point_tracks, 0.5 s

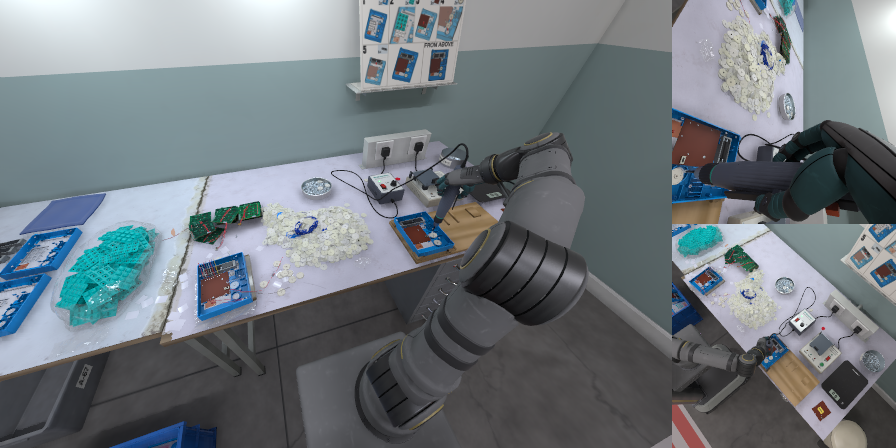R 313 -84 614, 16 33 93, -92 -29 26, 33, tips 13 14 105, 20 59 105, 6 59 105. Base. Head -17 45. Camera 573, 0 -71 -71
0: (466.3, 167.7, 0.502)
1: (459.5, 194.7, 0.607)
2: (439.3, 189.9, 0.620)
3: (0.013, 0.014, 0.105)
4: (0.020, 0.059, 0.105)
5: (0.006, 0.059, 0.105)
base: (0.000, 0.000, 0.000)
head: (-0.298, 0.787)

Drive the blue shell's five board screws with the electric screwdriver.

0: (476.3, 171.5, 0.500)
1: (464.7, 197.2, 0.607)
2: (450.2, 193.8, 0.616)
3: (0.013, 0.026, 0.104)
4: (0.019, 0.053, 0.104)
5: (0.005, 0.054, 0.104)
